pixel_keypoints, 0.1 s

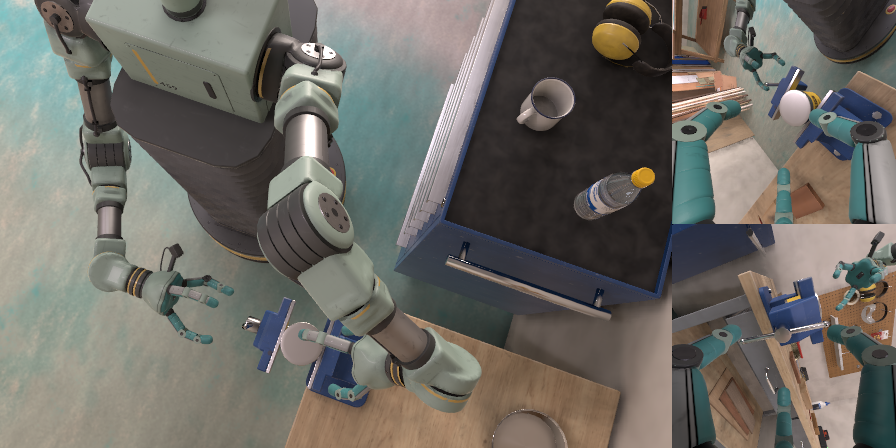R -245 176 1123, 94 34 -6, -24 54 -80, 106, tips 0 -61 146, 53 31 146, -53 31 147. L -5 206 921, -64 1 77, 63 -55 54, 100, tips 0 41 147, 53 -31 147, -61 -36 147. Camera 1186, 1 -20 -98

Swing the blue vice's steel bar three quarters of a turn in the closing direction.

R324597500391598500365660500t500500500i500501500m500500499 L547701500517649499474718502t500500500i500500500m500500500
